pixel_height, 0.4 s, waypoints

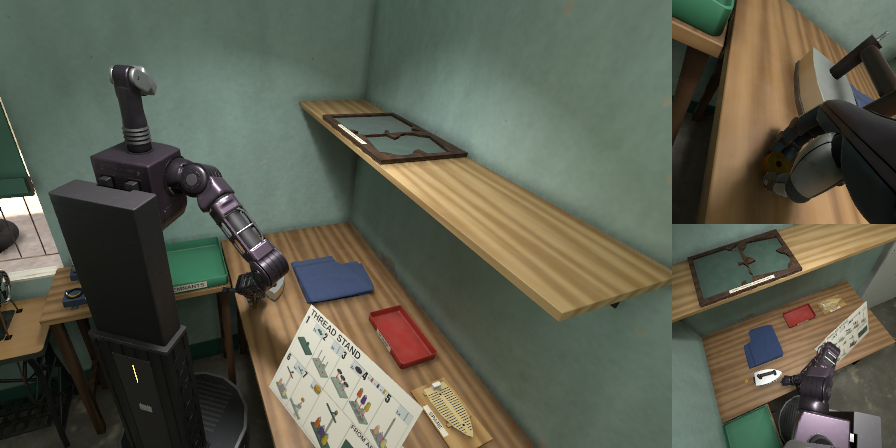R -240 1032 1080, -1 100 0, 15 0 99, 18, tips 12 23 104, 20 53 106, 5 54 105, -9 36 47, -18 35 43. Base. Camera 1048, 4 51 86, 100 -8 0

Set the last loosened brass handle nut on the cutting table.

R253302015500500500486t500501500i500499500m500500499r500499501l500500500 B500500500
